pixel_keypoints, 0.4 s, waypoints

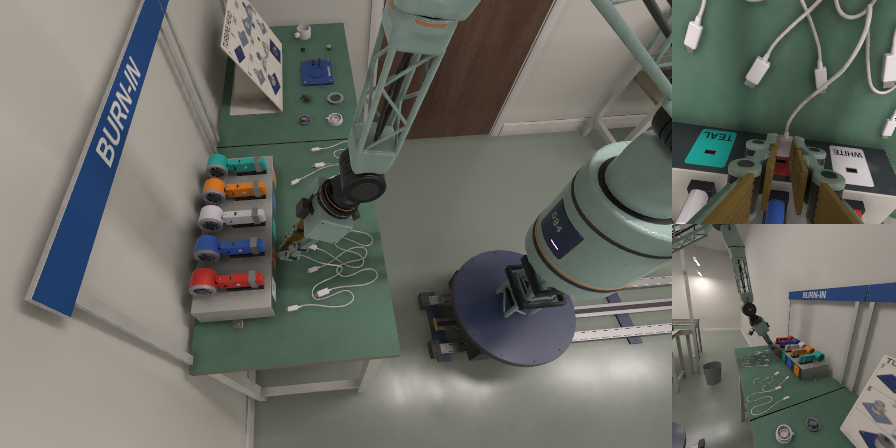R -124 68 924, -51 49 71, 8 85 -52, 15. Base. Camera 892, -1 -52 -85

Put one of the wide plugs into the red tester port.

R466506499445533494445543502 B500500500
